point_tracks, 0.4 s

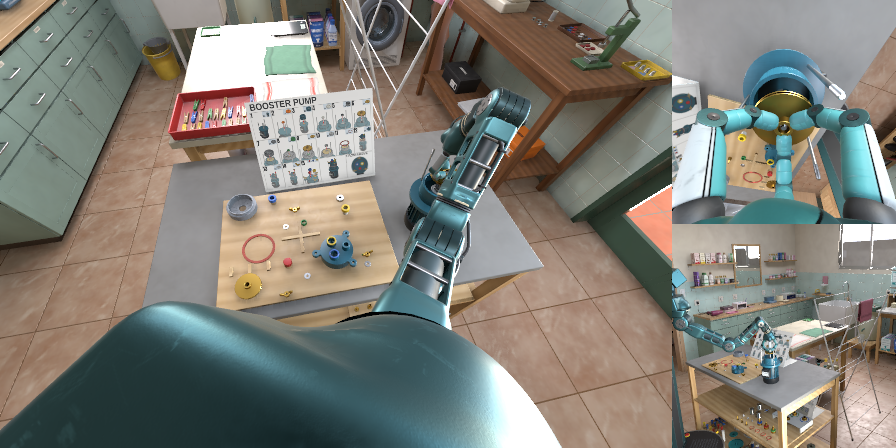R 294 -131 684, 0 54 84, -2 84 -54, 16, tips 0 -16 136, 14 8 136, -15 9 136. Base. Head 34 57. Camera 737, 0 -54 -84
0: (463.9, 136.8, 0.583)
1: (443.5, 168.9, 0.693)
2: (446.4, 178.9, 0.674)
3: (0.000, -0.016, 0.136)
4: (0.014, 0.008, 0.136)
5: (-0.015, 0.009, 0.136)
base: (0.000, 0.000, 0.000)
head: (0.600, 0.999)

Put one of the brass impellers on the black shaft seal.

0: (461.9, 140.7, 0.592)
1: (442.7, 173.7, 0.699)
2: (444.3, 179.6, 0.687)
3: (0.000, -0.008, 0.130)
4: (0.000, 0.002, 0.126)
5: (-0.001, 0.003, 0.127)
